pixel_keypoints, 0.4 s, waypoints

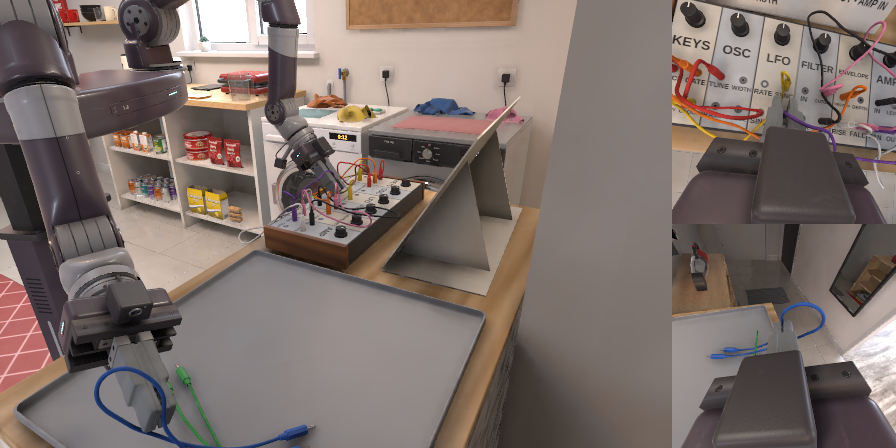R -155 158 376, 58 59 -56, -71 2 -71, 1. L 1 -86 1032, 58 82 0, -52 37 -77, 10. Base. Camera 1286, -3 -91 -42

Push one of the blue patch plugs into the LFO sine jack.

R267623488326748483313743486 L470382500497445503502441496 B500499500
